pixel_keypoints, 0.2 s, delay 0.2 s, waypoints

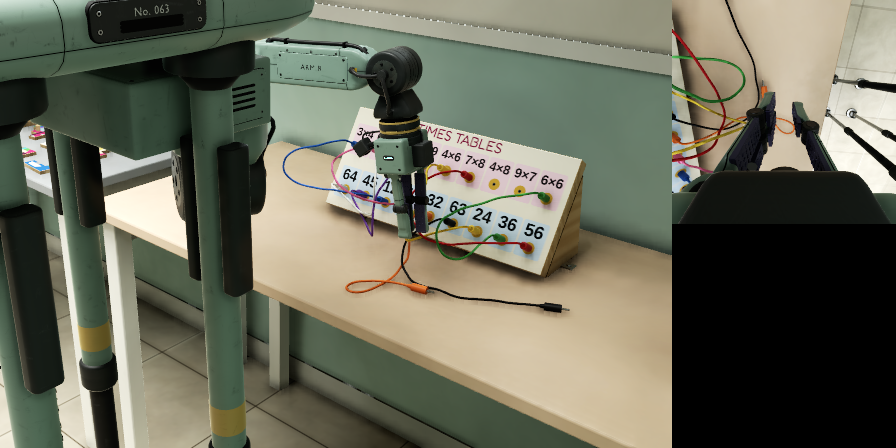R 118 0 1233, 12 95 30, -56 32 -77, 21. Base. Camera 636, 3 -92 -40

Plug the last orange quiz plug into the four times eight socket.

R565443515573540519562553519 B500500500
